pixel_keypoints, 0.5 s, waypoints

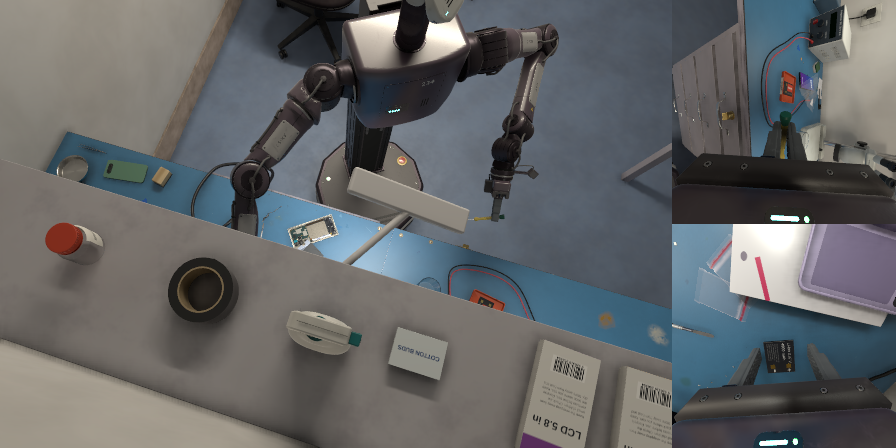R -270 250 1406, -1 28 96, 25 93 -27, 66. L 495 -22 1353, -4 95 32, -26 30 -92, 8. Base. Camera 1459, 0 -28 -96

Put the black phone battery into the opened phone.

R409605520414593518419631519 L663432500657489503656487497 B500500500
